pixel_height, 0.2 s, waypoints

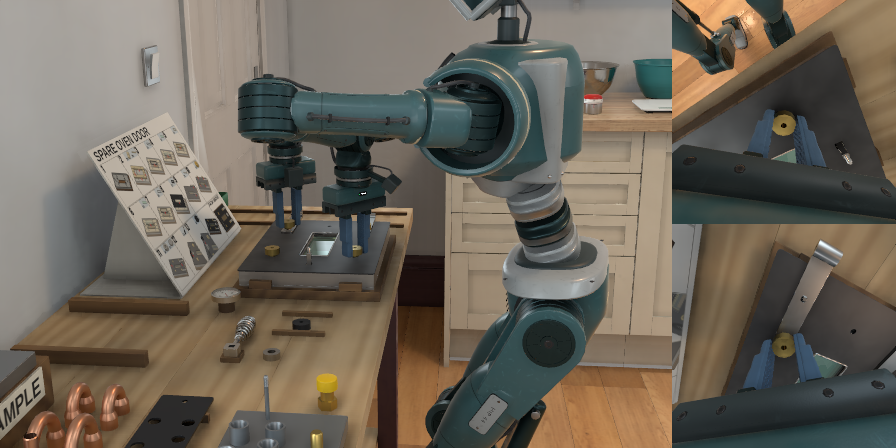R -108 484 1700, 0 100 0, 87 0 49, 25. L 23 491 1529, 0 100 1, -79 0 -61, 25. Base. Camera 558, -1 28 96, 100 2 0

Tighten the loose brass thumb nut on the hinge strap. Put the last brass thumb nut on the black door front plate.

R287219074499560500491 L354248066499560501491 B500500500
